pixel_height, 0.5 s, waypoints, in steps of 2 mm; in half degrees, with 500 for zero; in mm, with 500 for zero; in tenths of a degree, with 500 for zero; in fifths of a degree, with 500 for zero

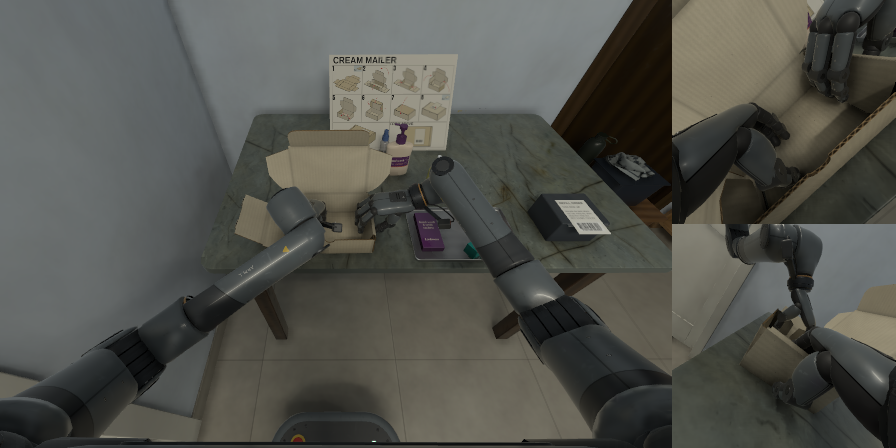R 88 561 457, -40 91 -1, -91 -40 -1, 22, tips 17 30 122, 25 69 125, 6 69 126, -15 69 121. L -51 565 449, 0 100 0, -15 0 -99, 45, tips 17 -17 124, 26 -78 125, 6 -78 124, -15 -78 121. Base. Head 0 50. Camera 1334, 0 76 64, 100 0 0

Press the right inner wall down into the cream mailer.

R365228386500501482521t500487501i501510499m500509498r499508500 L315232381499499501499t500499500i500499500m500500500r500500501 B500500500 E500499
